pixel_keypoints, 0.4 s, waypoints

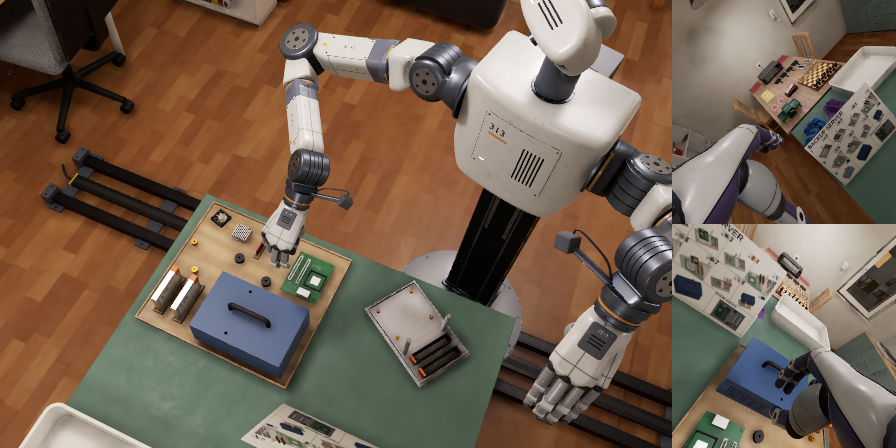R -108 74 1428, -7 58 81, -48 69 -54, 22, tips 15 28 124, 24 65 125, 6 65 125, -10 41 66, -22 39 59. L 313 213 912, -2 51 86, 62 -67 42, 96, tips 15 12 123, 21 -106 124, 4 -106 125, -13 -107 122, -28 -104 102. Base. Camera 1487, 3 -51 -86

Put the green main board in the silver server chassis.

R464512508470538512461564511t500501500i500500500m500500500r500500500l500500500 L744676500 B500500500
